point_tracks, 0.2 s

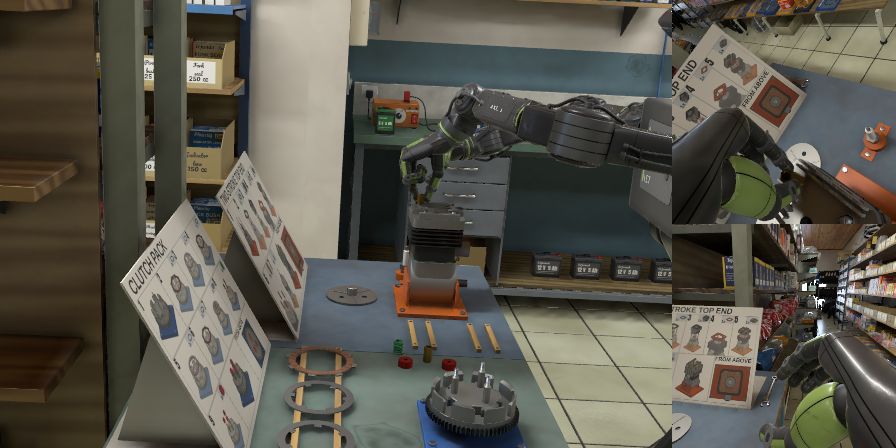R 196 -126 1948, -52 74 -43, -83 -56 3, 47, tips 15 16 124, 21 78 126, 4 78 126, -13 78 122, -28 80 109. L 174 -60 1671, -3 96 26, 88 16 -45, 0, tips 15 -36 124, 16 -58 126, 6 -44 69, -10 -40 61, -21 -40 55. Base. Camera 611, 5 -96 -27
0: (440.7, 134.9, 2.000)
1: (429.2, 177.9, 1.947)
2: (405.8, 162.2, 1.949)
3: (0.015, 0.016, 0.124)
4: (0.021, 0.078, 0.126)
5: (0.004, 0.078, 0.126)
6: (-0.013, 0.078, 0.122)
7: (-0.028, 0.080, 0.109)
10: (424.3, 135.1, 1.639)
11: (425.1, 194.3, 1.666)
12: (416.0, 192.9, 1.676)
13: (0.015, -0.036, 0.124)
14: (0.016, -0.058, 0.126)
15: (0.006, -0.044, 0.069)
16: (-0.010, -0.040, 0.061)
17: (-0.021, -0.040, 0.055)
base: (0.000, 0.000, 0.000)

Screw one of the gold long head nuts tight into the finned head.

0: (440.8, 134.9, 2.000)
1: (429.3, 178.0, 1.948)
2: (405.9, 162.2, 1.949)
4: (0.021, 0.077, 0.126)
10: (424.1, 134.6, 1.639)
11: (423.9, 194.2, 1.663)
12: (416.8, 192.1, 1.679)
13: (0.017, -0.057, 0.116)
14: (0.020, -0.036, 0.116)
15: (0.007, -0.044, 0.066)
16: (-0.010, -0.041, 0.058)
17: (-0.021, -0.040, 0.053)
